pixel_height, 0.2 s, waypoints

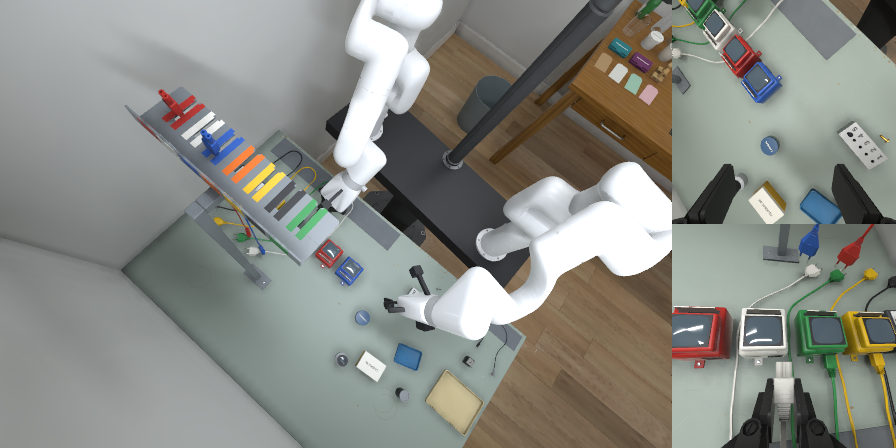R 80 1018 363, -48 81 -33, -72 -14 68, 18. L 296 910 50, -27 94 21, 96 24 17, 89. Camera 1115, 11 95 29, 99 -11 0

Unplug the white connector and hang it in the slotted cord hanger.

R323203155499505514482 L401300205500500500500
